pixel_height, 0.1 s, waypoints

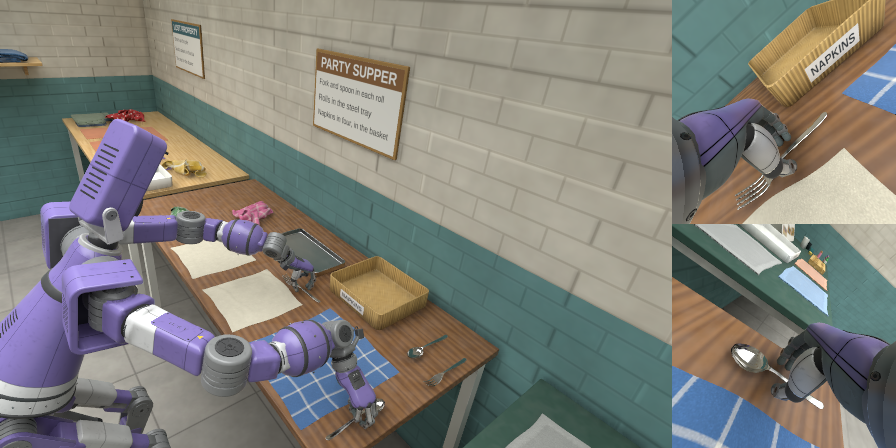R 125 914 707, 0 100 1, 60 0 -80, 31, tips 15 24 124, 24 70 125, 7 69 125, -10 40 66. L -57 919 1235, 0 100 0, -88 0 -48, 31, tips 15 -24 124, 24 -70 125, 7 -69 125, -10 -40 66. Base. Camera 937, 3 46 89, 100 -7 0

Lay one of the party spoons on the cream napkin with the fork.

R358414019499500500500t500500500i500499500m500499500r500500500 L302287014500500500500t500500500i500501500m499501500r500500500 B499500500
